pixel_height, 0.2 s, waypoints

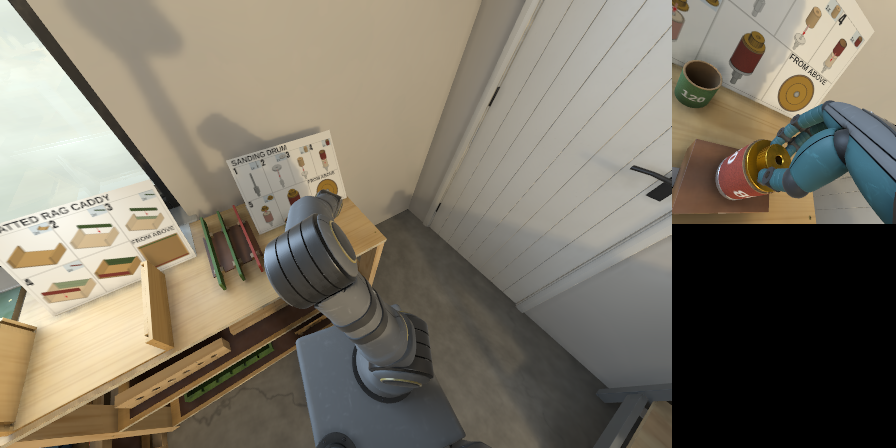R -37 587 504, 0 100 1, -4 -1 100, 23, tips 14 18 104, 20 53 105, 3 54 105. Base. Camera 726, 0 77 64, 100 0 0

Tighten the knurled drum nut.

R324220139500500500487t500502500i500499500m500499500
